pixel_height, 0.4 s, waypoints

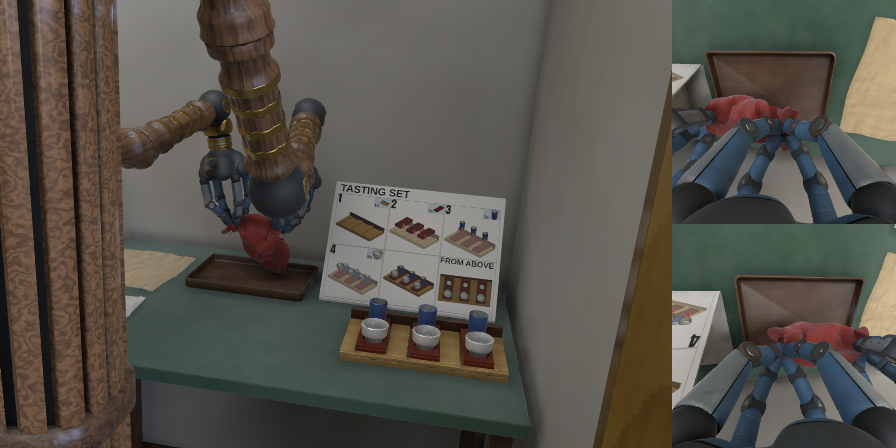R -100 461 1525, -17 98 3, -57 -12 81, 0, tips 0 -9 178, 13 4 179, -4 10 178, -13 0 181. L -236 460 1550, 17 98 -3, -80 12 -58, 6, tips 0 10 178, 11 -3 178, -1 -16 176, -14 -1 178. Base. Camera 617, 2 28 96, 100 -6 0

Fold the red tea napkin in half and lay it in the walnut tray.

R281238124500500500500t500527481i462496469m504463471r543500467 L228232125500499500494t500475482i462504470m501532476r538502471 B500500500
